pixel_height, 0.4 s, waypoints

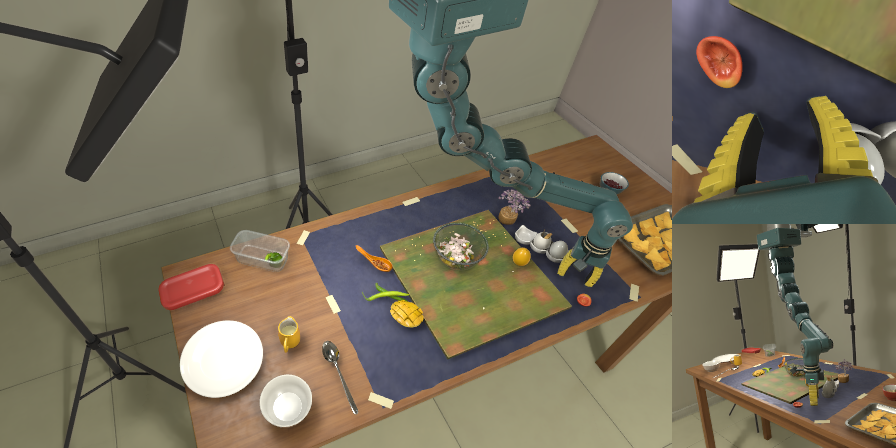R 662 1060 745, -1 100 0, -86 0 50, 52. Base. Camera 1070, 0 75 66, 100 0 0

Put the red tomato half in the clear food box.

R580275036500500500499
